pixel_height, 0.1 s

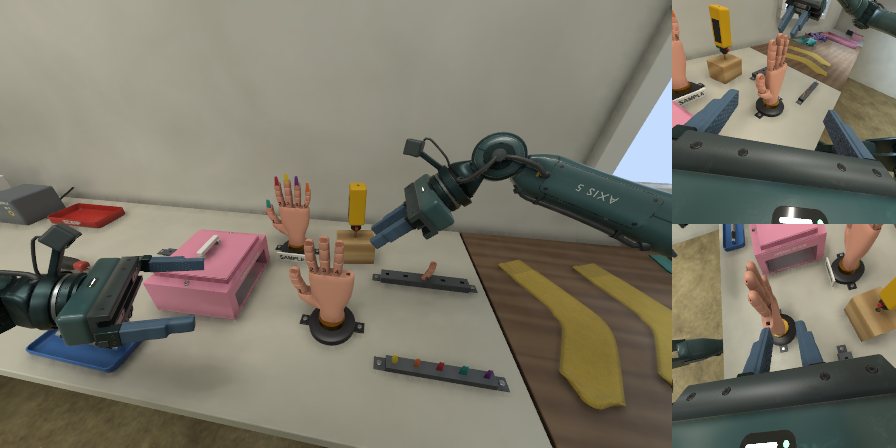R 77 252 369, -71 70 12, 17 0 98, 30. L -212 277 260, 92 22 31, 32 0 -95, 110. Base. Camera 476, 0 53 85, 100 0 0

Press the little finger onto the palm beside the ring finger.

R399239196500501501500 L190289199
